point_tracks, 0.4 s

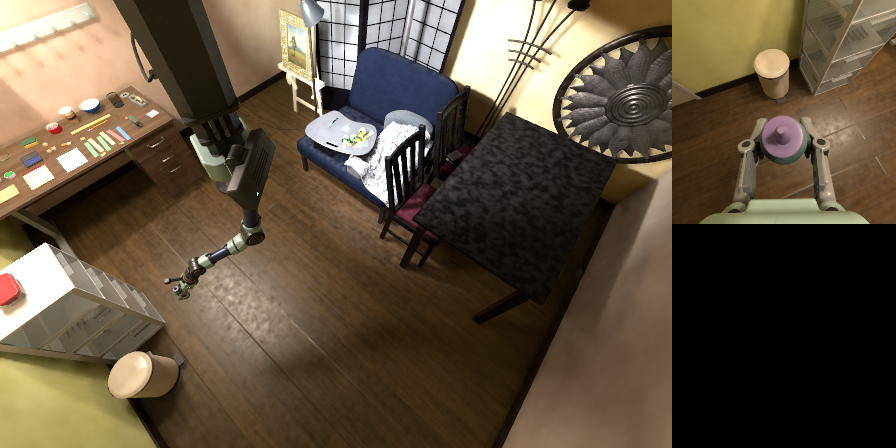R -798 354 1427, -61 66 44, -47 -75 46, 40. Base. Camera 2246, -1 -51 -86
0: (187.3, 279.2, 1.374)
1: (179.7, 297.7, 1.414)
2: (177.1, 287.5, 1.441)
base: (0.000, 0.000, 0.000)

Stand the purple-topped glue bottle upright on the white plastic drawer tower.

0: (187.4, 279.1, 1.374)
1: (179.7, 297.1, 1.415)
2: (177.4, 288.0, 1.440)
base: (-0.041, -0.111, -0.049)
